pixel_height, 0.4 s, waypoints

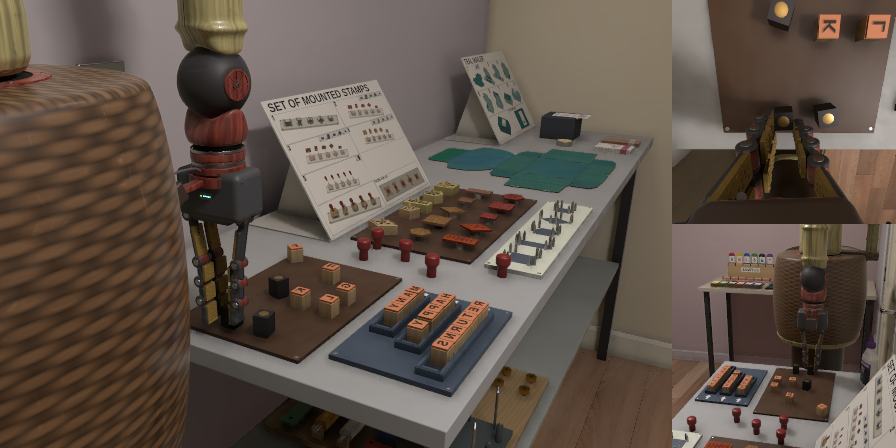R -135 360 746, 0 100 0, 88 0 -47, 19. Camera 395, 0 32 95, 100 -1 0

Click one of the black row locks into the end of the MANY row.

R225282065500500500490
